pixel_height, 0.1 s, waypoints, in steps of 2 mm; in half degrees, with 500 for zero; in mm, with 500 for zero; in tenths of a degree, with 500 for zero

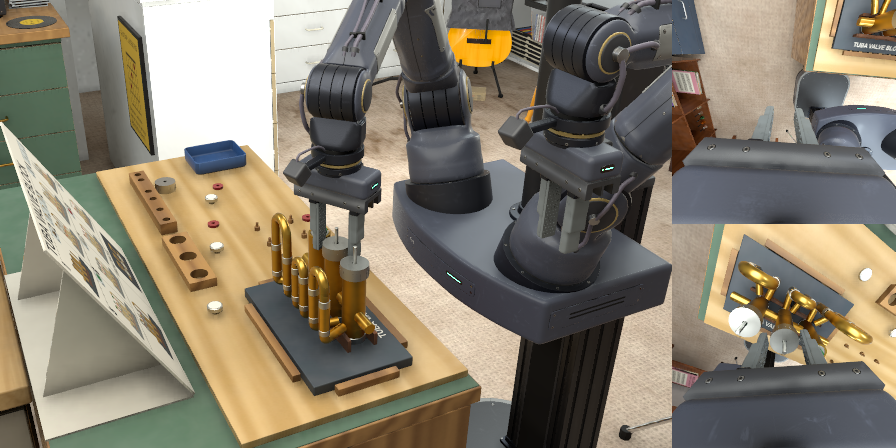R 5 573 981, 0 100 0, -86 0 51, 46. L 259 459 813, 0 100 0, -44 0 90, 29. Base. Camera 1583, 0 48 88, 100 -1 0

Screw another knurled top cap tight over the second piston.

R335244505500422500500 L557233562500500500500
